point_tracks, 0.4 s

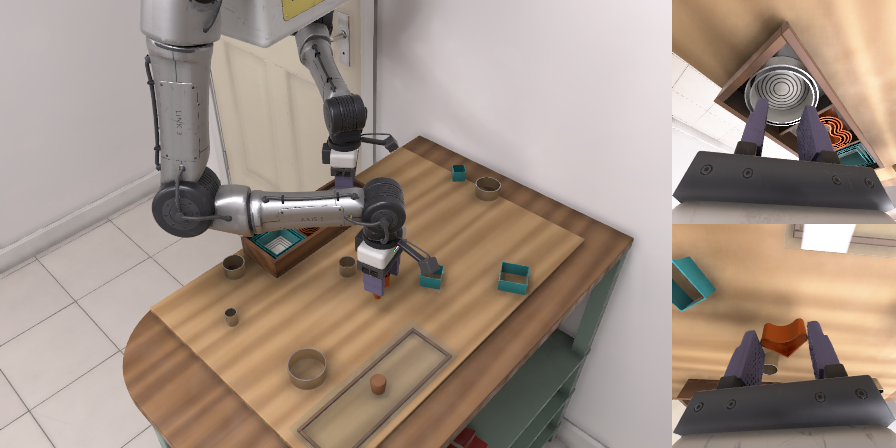R 85 99 1147, 3 75 66, -51 59 -63, 49. L 21 -93 1370, 2 76 65, -10 65 -75, 34. Base. Camera 928, -3 -75 -66
0: (381.7, 228.2, 1.068)
1: (389.0, 264.3, 1.169)
2: (371.9, 288.0, 1.125)
10: (343.7, 135.3, 1.291)
11: (343.1, 188.6, 1.349)
12: (345.4, 174.0, 1.390)
base: (0.000, 0.000, 0.000)

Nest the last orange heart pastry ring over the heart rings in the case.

0: (382.4, 222.3, 1.058)
1: (389.3, 259.8, 1.158)
2: (372.8, 282.5, 1.116)
10: (374.5, 142.3, 1.247)
11: (372.7, 194.4, 1.312)
12: (374.4, 183.9, 1.340)
